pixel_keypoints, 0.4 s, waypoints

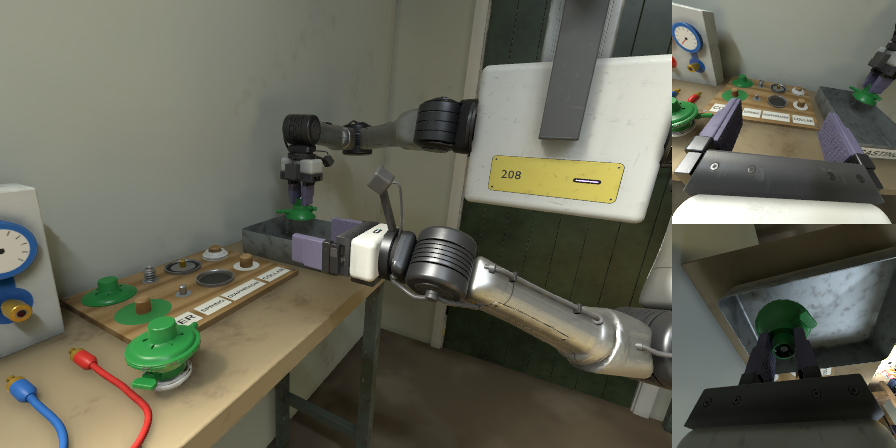R -90 -63 861, -4 96 26, 87 16 -47, 26. L -21 22 493, -87 -16 47, 49 -22 84, 94. Base. Camera 294, 4 -96 -27

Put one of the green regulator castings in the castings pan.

R464415509461483502467486516 L562545500503507500462537500
